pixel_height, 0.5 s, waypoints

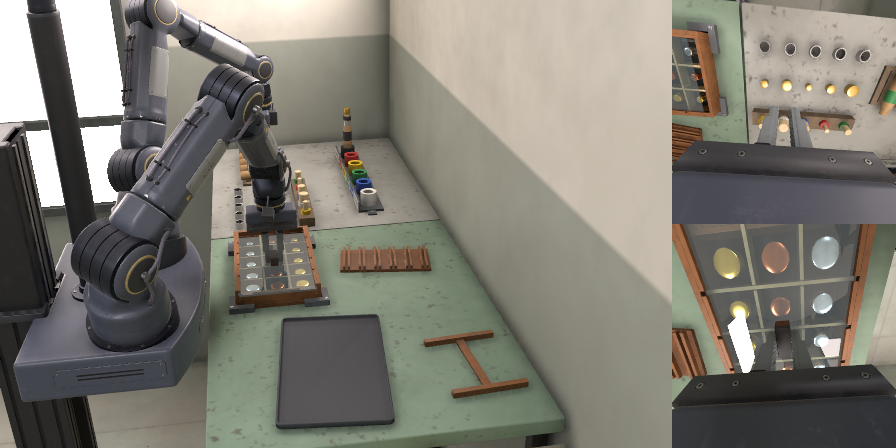R -163 783 1493, 0 100 0, -99 0 -13, 18. L -210 655 1820, 0 100 0, -13 0 99, 14. Base. Camera 840, -1 43 90, 100 3 0

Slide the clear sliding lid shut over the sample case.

R272250057500500500482 L261152185500500500500 B500500500
